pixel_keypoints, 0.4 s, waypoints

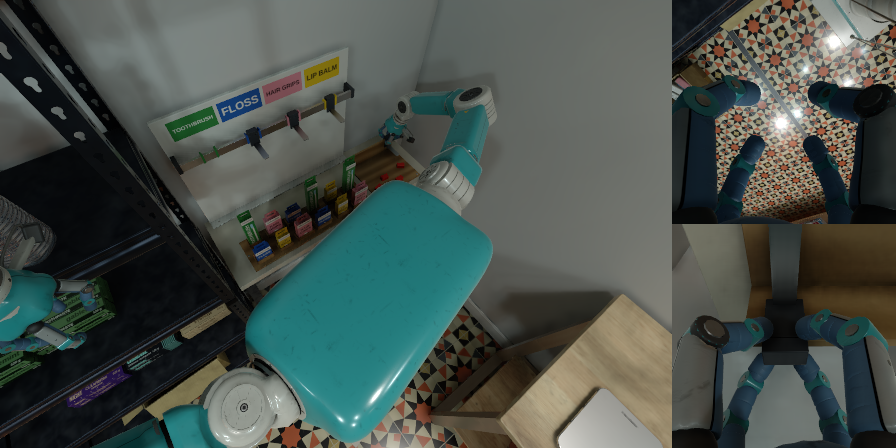R 213 -357 1277, -20 28 94, -96 -25 -13, 25, tips 0 -20 122, 20 0 122, 0 19 122, -19 0 122. L -386 140 446, -2 51 86, 67 -63 40, 48, tips 0 31 123, 30 0 124, 0 -30 124, -30 0 124. Base. Camera 976, 1 -52 -86

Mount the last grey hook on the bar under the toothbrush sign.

R565334471557362473549360475t500505498i491500497m500493497r507500497 L155604500256616502205673498t500500500i500500500m500500500r500500500 B500500500
